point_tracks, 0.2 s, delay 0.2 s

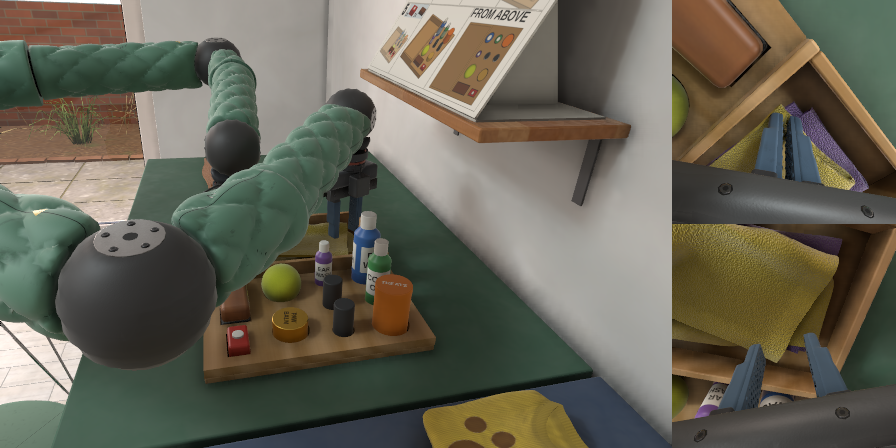R 15 6 866, -4 90 44, 76 -25 59, 38. L -171 68 817, -5 90 44, -76 -32 57, 5. Base. Camera 460, 4 -90 -44
0: (346.2, 165.1, 0.814)
1: (330.8, 230.5, 0.849)
2: (354.3, 222.5, 0.883)
10: (234.7, 198.8, 0.765)
11: (233.3, 259.0, 0.825)
12: (242.4, 264.2, 0.810)
base: (0.000, 0.000, 0.000)

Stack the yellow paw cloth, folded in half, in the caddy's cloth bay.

0: (347.2, 168.8, 0.809)
1: (328.3, 233.0, 0.848)
2: (358.4, 227.5, 0.874)
10: (234.8, 200.7, 0.766)
11: (233.9, 260.9, 0.825)
12: (242.2, 265.6, 0.812)
